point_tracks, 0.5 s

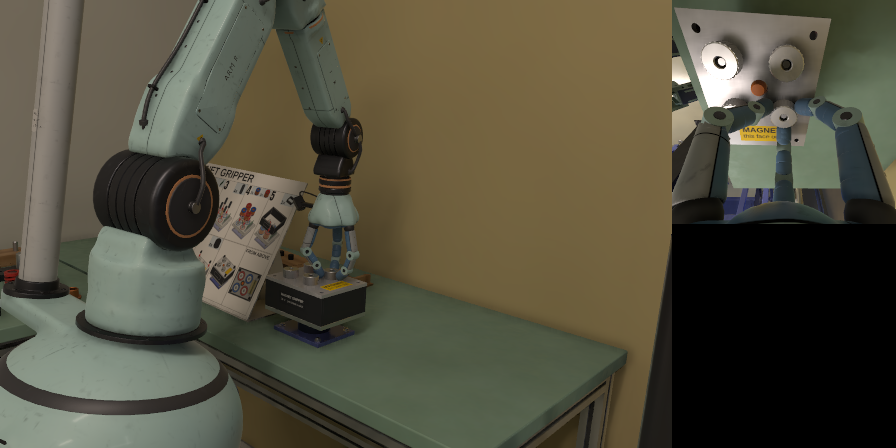R -8 87 1230, -4 97 23, 94 -4 33, 27, tips 0 -22 147, 19 11 147, -18 10 147. Base. Camera 472, 5 -98 -22
0: (333.1, 206.9, 1.202)
1: (318.8, 269.7, 1.222)
2: (342.3, 268.2, 1.237)
3: (0.000, -0.022, 0.147)
4: (0.019, 0.011, 0.147)
5: (-0.018, 0.010, 0.147)
base: (0.000, 0.000, 0.000)

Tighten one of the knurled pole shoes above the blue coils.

0: (333.1, 206.8, 1.202)
1: (323.7, 269.3, 1.226)
2: (337.7, 268.6, 1.234)
3: (0.000, 0.008, 0.130)
4: (-0.015, -0.009, 0.121)
5: (0.017, -0.010, 0.120)
